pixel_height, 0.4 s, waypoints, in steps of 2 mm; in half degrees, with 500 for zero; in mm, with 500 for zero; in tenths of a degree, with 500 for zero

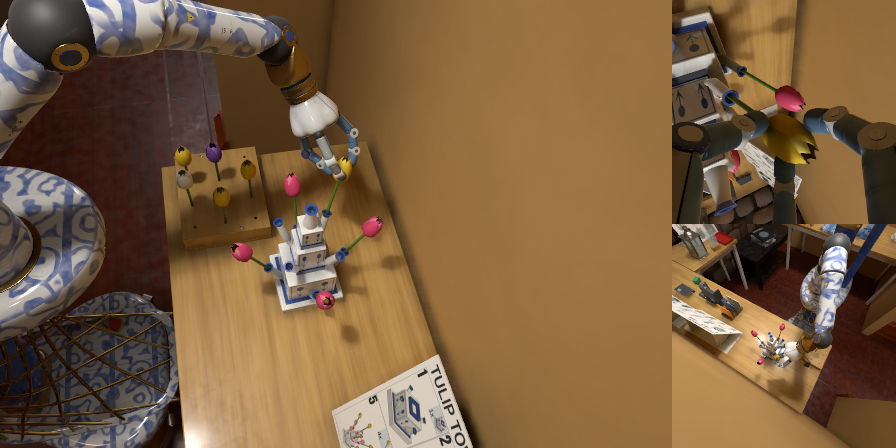R 72 755 573, 49 78 -39, 76 -60 -25, 34, tips 0 -23 146, 22 13 147, -23 14 147. Base. Camera 1794, 8 86 51, 100 -9 0

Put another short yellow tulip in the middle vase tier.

R331147538500500500523t500486500i510506500m490506500 B500500500
